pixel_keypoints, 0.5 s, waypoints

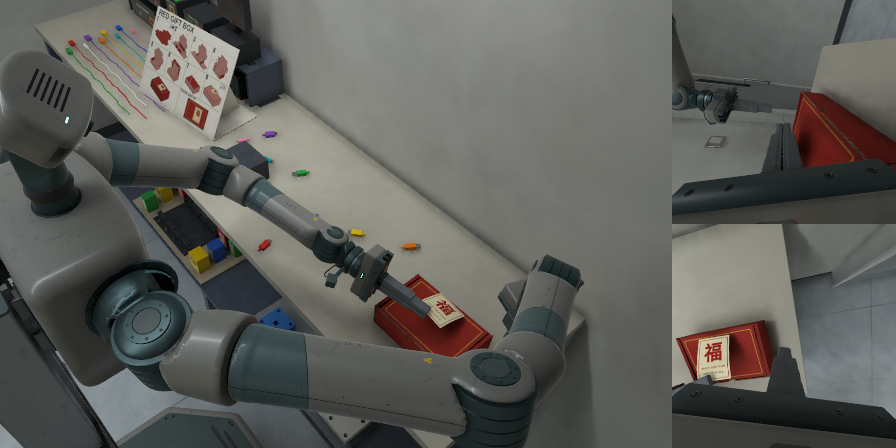R 344 257 1143, -7 63 78, 35 74 -57, 0. L 191 188 1235, 79 55 -28, -29 73 61, 0. Base. Camera 1988, 1 -69 -73

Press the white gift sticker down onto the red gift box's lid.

R685640504662675505669692502 L541579501584629499586622502 B500500500
